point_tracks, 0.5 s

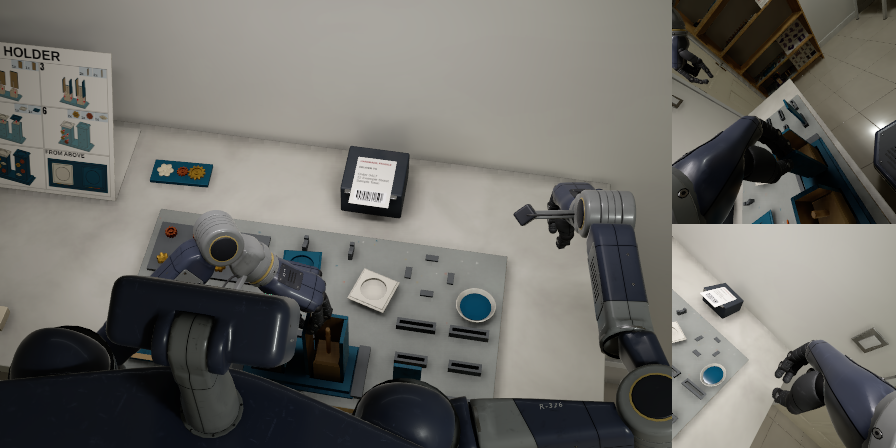R 353 16 1606, 2 58 81, 1 -81 58, 13, tips 15 33 125, 24 60 125, 6 61 125, -10 40 66, -21 39 59. L -50 162 1666, 8 57 82, -98 -10 17, 0, tips 15 -41 124, 24 -56 125, 6 -56 126, -9 -40 59, -20 -37 55. Base. Camera 1621, -2 -58 -81
0: (572.0, 186.2, 1.509)
1: (560.5, 241.5, 1.597)
2: (558.0, 224.3, 1.616)
3: (0.015, 0.033, 0.125)
4: (0.024, 0.060, 0.125)
5: (0.006, 0.061, 0.125)
6: (-0.010, 0.040, 0.066)
7: (-0.021, 0.039, 0.059)
10: (296.1, 284.0, 1.568)
11: (298.4, 321.5, 1.668)
12: (310.3, 322.9, 1.664)
13: (0.015, -0.041, 0.124)
14: (0.024, -0.056, 0.125)
15: (0.006, -0.056, 0.126)
16: (-0.009, -0.040, 0.059)
17: (-0.020, -0.037, 0.055)
base: (0.000, 0.000, 0.000)

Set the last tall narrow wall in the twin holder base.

0: (572.0, 186.1, 1.509)
1: (560.5, 241.4, 1.597)
2: (557.9, 224.3, 1.616)
7: (-0.021, 0.039, 0.058)
10: (299.5, 285.2, 1.569)
11: (302.3, 322.0, 1.670)
12: (314.2, 323.2, 1.666)
13: (0.018, -0.069, 0.111)
14: (0.021, -0.042, 0.119)
15: (0.005, -0.044, 0.120)
16: (-0.010, -0.040, 0.059)
17: (-0.019, -0.037, 0.055)
